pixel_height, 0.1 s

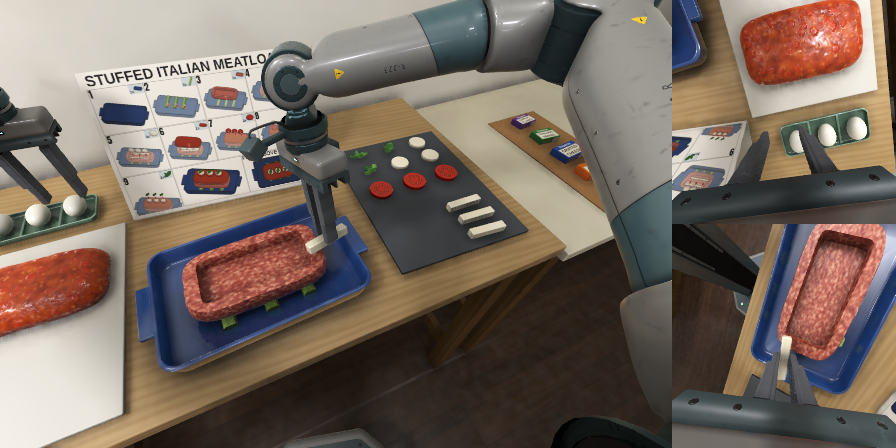R -17 438 354, 15 97 -19, -57 24 78, 17. L -544 445 458, 0 100 0, -95 0 -31, 54. Base. Head -9 49. Camera 544, 0 76 65, 100 0 0

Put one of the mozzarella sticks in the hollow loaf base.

R286241111491510494499 L062192098 B500500500
